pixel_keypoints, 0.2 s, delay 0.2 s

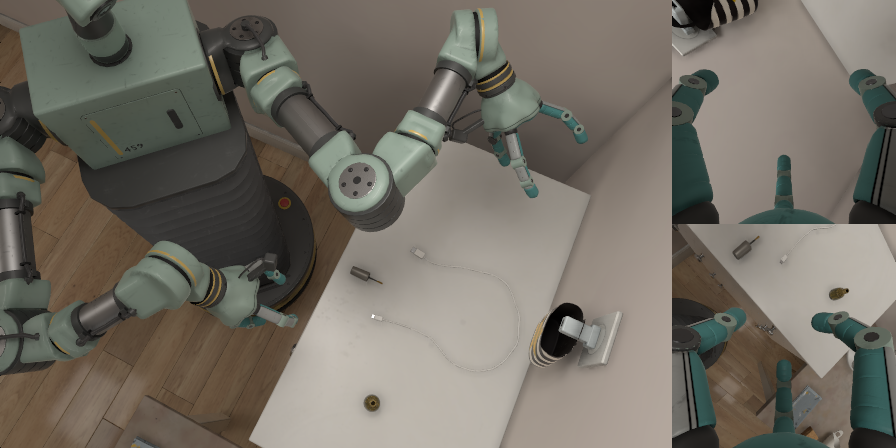R -104 144 900, 54 31 78, -7 94 -33, 69, tips 0 -49 147, 34 20 147, -34 20 147. L 334 -104 864, 56 72 41, -45 -15 88, 134, tips 0 75 147, 65 -38 146, -65 -37 147. Camera 1111, -1 -32 -95

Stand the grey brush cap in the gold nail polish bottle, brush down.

R443543620483561598479607599t500519500i491494500m509494500 L673293503671381500740386504t500500500i500500500m501500500
